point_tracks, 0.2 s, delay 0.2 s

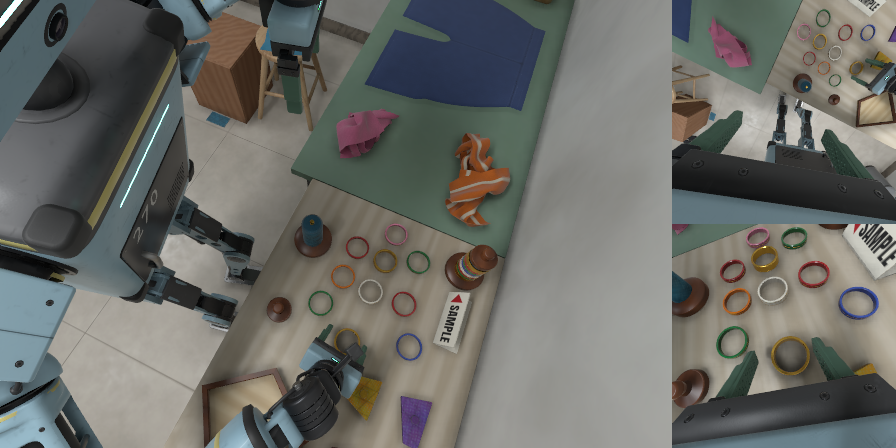R 20 255 758, 29 -20 93, 86 48 -16, 75. L -47 -220 506, -4 39 92, -18 91 -39, 110. Base. Camera 1641, 4 -39 -92
0: (326.9, 373.4, 0.646)
1: (325.6, 328.3, 0.766)
2: (363.3, 351.9, 0.750)
10: (297.6, -10.6, 0.396)
11: (292.9, 106.8, 0.481)
12: (311.9, 40.9, 0.531)
base: (0.000, 0.000, 0.000)

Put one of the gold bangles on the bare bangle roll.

0: (330.2, 373.0, 0.668)
1: (328.4, 329.2, 0.788)
2: (365.1, 352.2, 0.772)
10: (297.7, -10.6, 0.396)
11: (293.0, 106.8, 0.481)
12: (312.0, 40.9, 0.531)
